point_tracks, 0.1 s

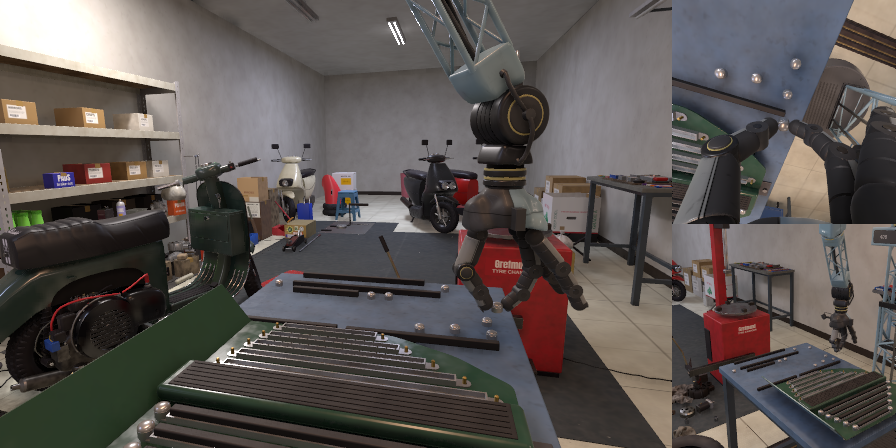R 257 116 640, 2 98 19, 100 -2 -2, 13, tips 0 -20 176, 30 116 165, 0 16 178, -30 110 168. Camera 1142, -2 -98 -18
0: (500.9, 221.8, 0.617)
1: (486.2, 296.1, 0.640)
2: (507.2, 295.8, 0.639)
3: (0.000, -0.020, 0.176)
4: (0.030, 0.116, 0.165)
5: (0.000, 0.016, 0.178)
6: (-0.030, 0.110, 0.168)

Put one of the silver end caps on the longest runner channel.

0: (502.6, 229.0, 0.565)
1: (491.2, 309.6, 0.587)
2: (505.0, 309.4, 0.587)
3: (0.000, -0.018, 0.175)
4: (0.030, 0.117, 0.163)
5: (0.000, 0.012, 0.176)
